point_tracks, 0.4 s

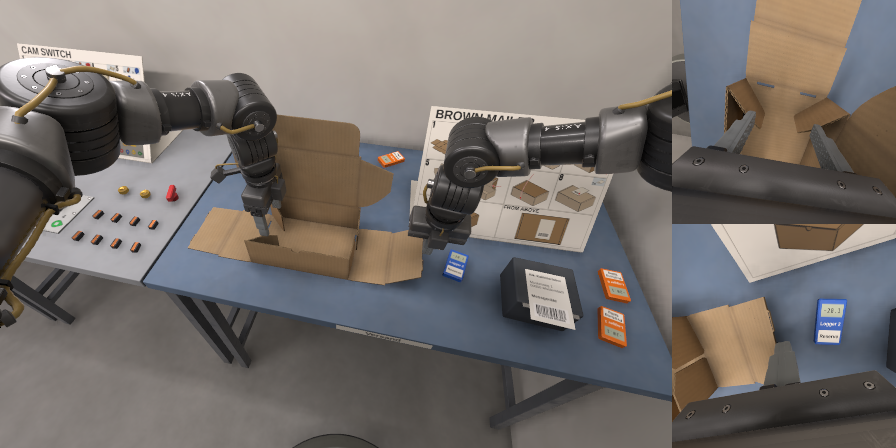R 204 54 711, 2 54 84, 98 16 -12, 0. L -153 -17 745, 0 64 77, 20 -76 62, 77. Base. Head 2 50. Camera 1465, 0 -65 -76
0: (440.9, 217.6, 0.610)
1: (422.2, 246.4, 0.713)
2: (431.3, 248.0, 0.710)
10: (260.1, 177.3, 0.653)
11: (276.0, 201.0, 0.775)
12: (262.3, 231.8, 0.715)
base: (0.000, 0.000, 0.000)
head: (0.028, 0.869)

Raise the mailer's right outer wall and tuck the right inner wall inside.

0: (450.3, 232.0, 0.639)
1: (430.6, 257.8, 0.741)
2: (439.5, 259.4, 0.739)
10: (260.8, 180.7, 0.664)
11: (276.2, 204.0, 0.786)
12: (262.7, 234.6, 0.724)
base: (0.000, 0.000, 0.001)
